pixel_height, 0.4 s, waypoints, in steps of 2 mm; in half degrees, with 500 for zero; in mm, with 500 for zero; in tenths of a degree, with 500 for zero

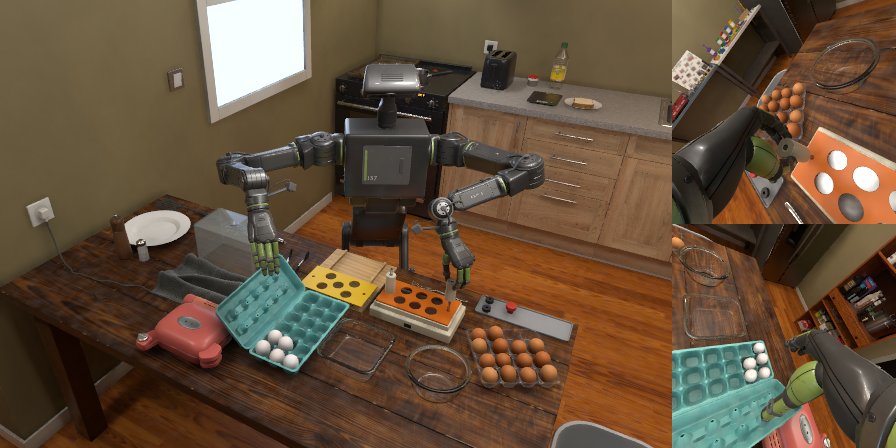R -178 854 1224, 1 100 0, 29 0 -96, 96, tips 15 -12 123, 21 106 124, 4 106 125, -13 107 122, -28 104 102. L 352 966 1265, 0 100 1, -52 -1 85, 23, tips 15 -27 124, 24 -66 125, 6 -63 125, -10 -43 56, -22 -42 51. Base. Camera 1910, 0 52 86, 100 -1 0

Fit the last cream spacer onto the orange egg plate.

R270257528 L451291454500500500485t501484496i499507498m500509496r500500500l500500500 B500500500
